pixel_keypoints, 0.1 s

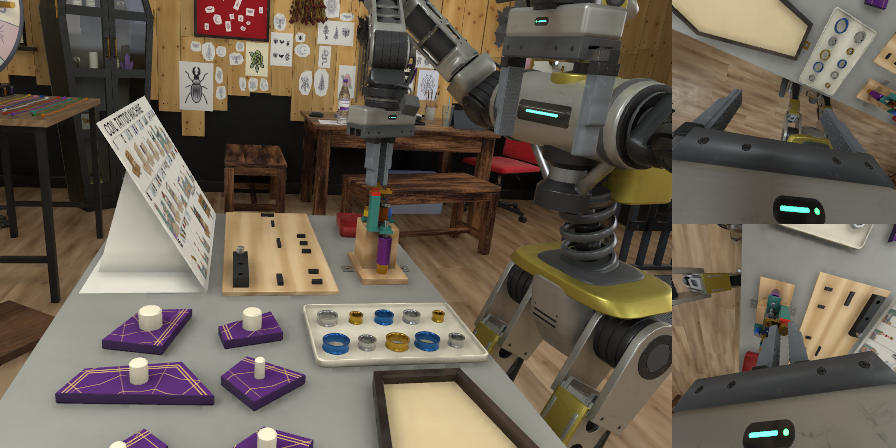R 70 -79 933, -7 95 30, -81 12 -58, 13. L 212 -94 562, -7 95 30, -35 -31 89, 110. Base. Camera 383, 7 -95 -30

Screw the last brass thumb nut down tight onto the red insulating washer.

R546325500549428504530432496 L725178500 B500500500
